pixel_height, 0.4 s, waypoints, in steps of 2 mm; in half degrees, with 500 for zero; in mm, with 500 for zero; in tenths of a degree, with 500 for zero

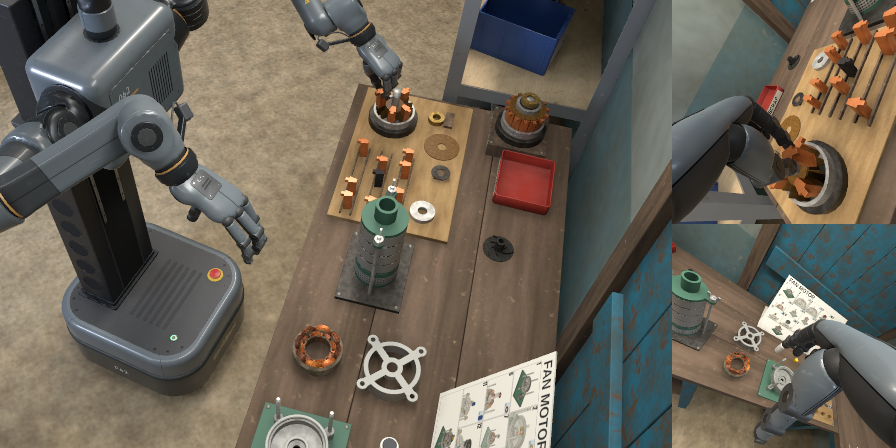R -126 958 700, 0 100 0, 91 0 -41, 96, tips 17 -13 122, 29 106 123, 6 107 125, -18 107 121. L 180 1212 1309, 22 97 10, -71 9 70, 1, tips 16 -33 123, 24 -56 125, 6 -45 63, -14 -43 56. Base. Camera 2143, 4 80 60, 100 -5 0

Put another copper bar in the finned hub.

R224228592 L383090463500500500499t502491498i499509497m500500500r500500500 B500500500
